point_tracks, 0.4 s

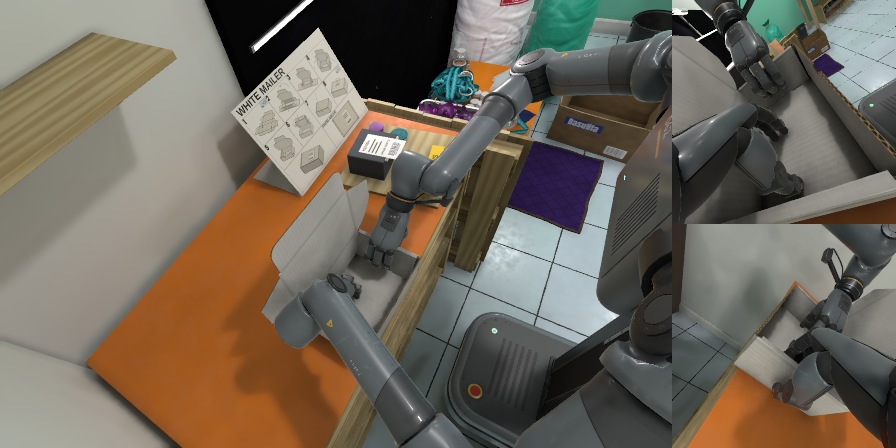R 131 78 843, 8 57 82, -56 71 -44, 22, tips 17 30 122, 25 68 124, 6 68 124, -14 68 121. L 22 196 799, 13 56 82, -40 79 -47, 68, tips 16 -5 123, 27 -89 124, 6 -89 124, -16 -90 121. Camera 1641, -14 -57 -81
0: (392.2, 227.4, 0.744)
1: (393.6, 248.9, 0.852)
2: (385.1, 261.8, 0.833)
3: (0.017, 0.030, 0.122)
4: (0.025, 0.068, 0.124)
5: (0.006, 0.068, 0.124)
6: (-0.014, 0.068, 0.121)
10: (338.1, 287.1, 0.701)
11: (336.8, 326.4, 0.778)
12: (351.7, 291.7, 0.820)
13: (0.016, -0.005, 0.123)
14: (0.027, -0.089, 0.124)
15: (0.006, -0.089, 0.124)
16: (-0.016, -0.090, 0.121)

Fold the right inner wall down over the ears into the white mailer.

0: (391.9, 227.4, 0.746)
1: (392.3, 251.0, 0.850)
2: (387.1, 258.9, 0.839)
3: (0.019, 0.047, 0.118)
4: (0.024, 0.057, 0.121)
5: (0.006, 0.062, 0.122)
6: (-0.014, 0.065, 0.120)
10: (338.9, 290.5, 0.708)
11: (338.1, 329.2, 0.786)
12: (352.9, 294.7, 0.827)
13: (0.017, -0.005, 0.123)
14: (0.027, -0.089, 0.125)
15: (0.006, -0.090, 0.124)
16: (-0.016, -0.091, 0.121)
